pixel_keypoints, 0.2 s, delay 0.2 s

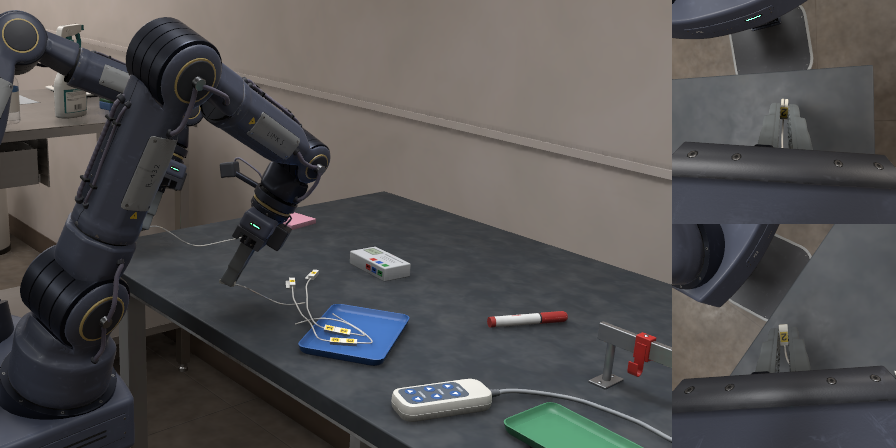R -164 81 1419, -50 83 24, 16 -18 97, 9. L -354 -4 1663, -31 94 -11, -55 -9 83, 9. Camera 568, 4 -96 -29

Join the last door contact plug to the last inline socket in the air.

R447480510394561511399559504 L331394495324490485328488489
